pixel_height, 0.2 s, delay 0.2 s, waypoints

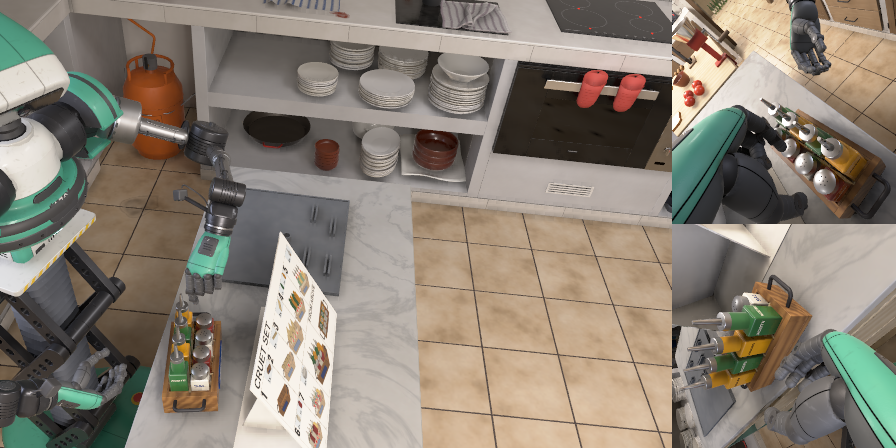R -362 1093 782, 30 7 95, 63 74 -26, 30, tips 15 24 125, 21 70 125, 4 69 125, -12 70 122, -28 72 109. L -200 1025 935, 1 100 0, 31 0 95, 32, tips 15 -15 124, 15 -79 125, 7 -44 74, -10 -40 66, -21 -39 59. Base. Camera 1232, 6 66 75, 100 -9 0

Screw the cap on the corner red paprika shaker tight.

R111361139499499501501t500500500m500500500r500500500l500499500 L191253252500500500507t500505500i500495500m500500500l500500500 B500500500
